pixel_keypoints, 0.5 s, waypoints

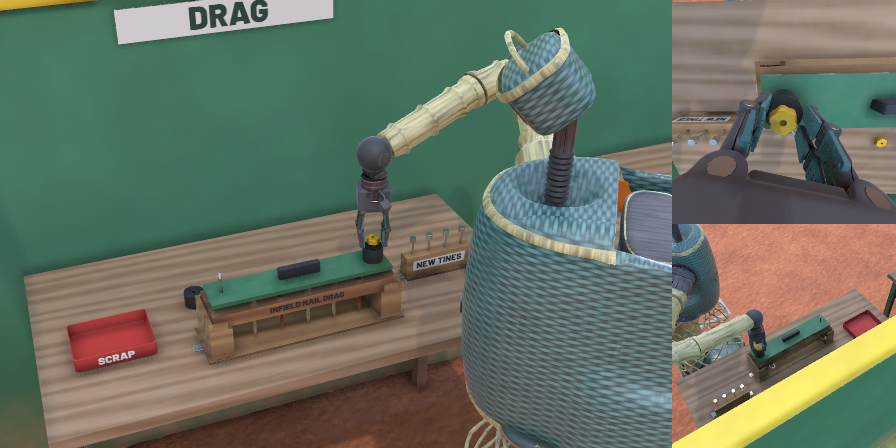R 93 32 2183, 1 86 51, -100 4 -5, 44. Camera 2116, 0 -86 -51

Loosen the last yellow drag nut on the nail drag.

R536455500547523493525512507
